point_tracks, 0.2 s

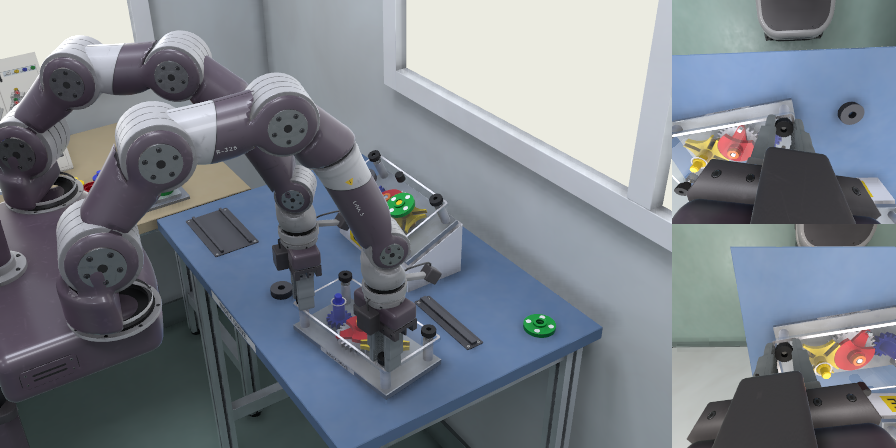R 80 215 1369, 4 84 54, -65 -39 65, 25. L -58 131 1511, 4 84 54, -31 -50 81, 25. Base. Camera 998, -4 -84 -54
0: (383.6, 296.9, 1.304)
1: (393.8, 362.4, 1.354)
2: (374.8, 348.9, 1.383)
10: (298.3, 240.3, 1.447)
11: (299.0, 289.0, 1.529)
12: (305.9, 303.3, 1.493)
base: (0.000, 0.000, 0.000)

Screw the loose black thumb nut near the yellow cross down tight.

0: (383.9, 296.9, 1.304)
1: (387.7, 359.1, 1.362)
2: (380.9, 352.1, 1.376)
10: (298.4, 240.4, 1.446)
11: (301.8, 292.7, 1.519)
12: (303.0, 299.5, 1.502)
